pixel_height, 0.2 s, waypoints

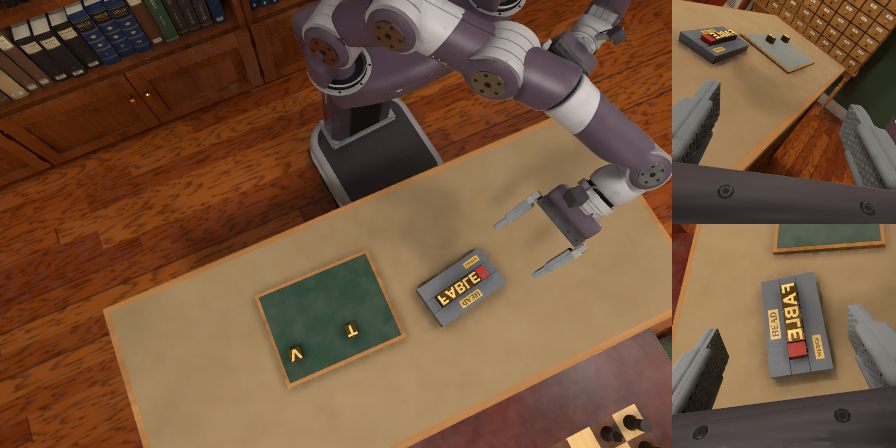R 319 787 178, -64 62 -44, -55 3 84, 94. L 404 807 502, -64 8 -76, -74 -33 59, 94. Base. Camera 959, -1 96 27, 100 1 0

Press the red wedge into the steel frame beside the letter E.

R523245180500499501500 L540092152500500500500 B500500500
